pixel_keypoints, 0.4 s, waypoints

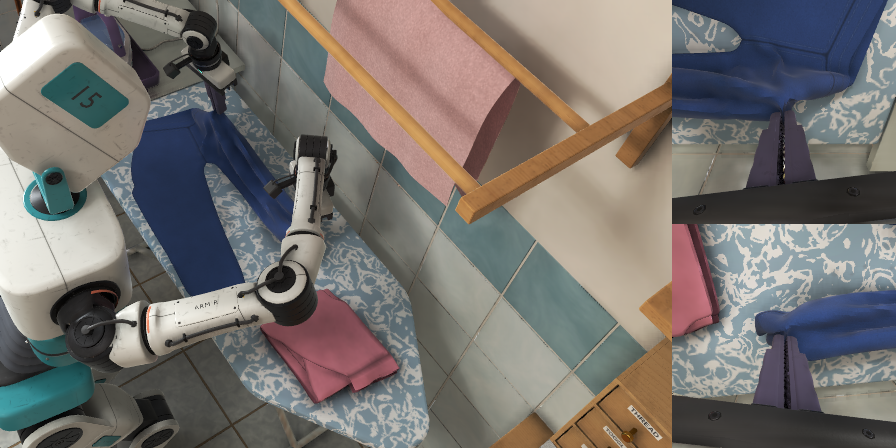R -59 12 1545, -6 56 83, -36 -79 50, 2. L -276 -279 1716, 2 46 89, -71 -62 33, 3. Base. Camera 1361, 14 -58 -80

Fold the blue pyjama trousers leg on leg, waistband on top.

R456463475458516479455507477 L358271480366319480369326481 B500500500
